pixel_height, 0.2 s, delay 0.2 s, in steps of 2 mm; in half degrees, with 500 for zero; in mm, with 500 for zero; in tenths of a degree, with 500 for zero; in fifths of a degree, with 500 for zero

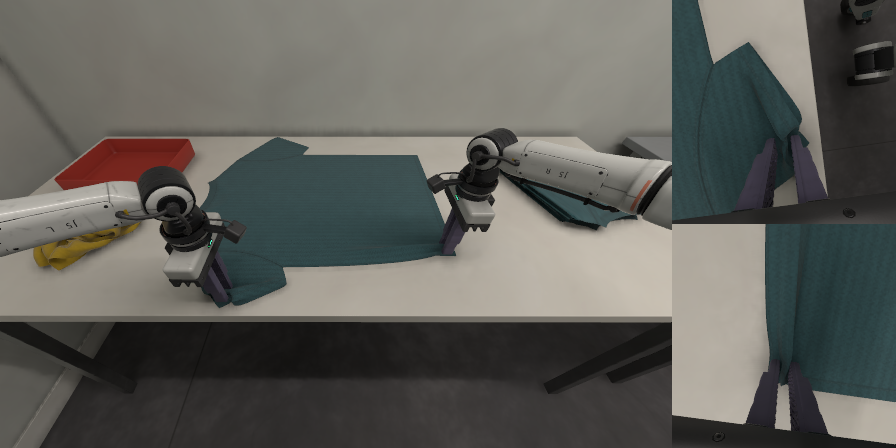R 268 491 416, 0 100 1, 0 -1 100, 13. L -237 491 294, 0 100 0, -1 0 -100, 19. Base. Head 0 45. Camera 1306, 0 71 71, 100 0 0

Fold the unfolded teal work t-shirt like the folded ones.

R446246406499500500499 L222291406499500500494 B500500500 E500500
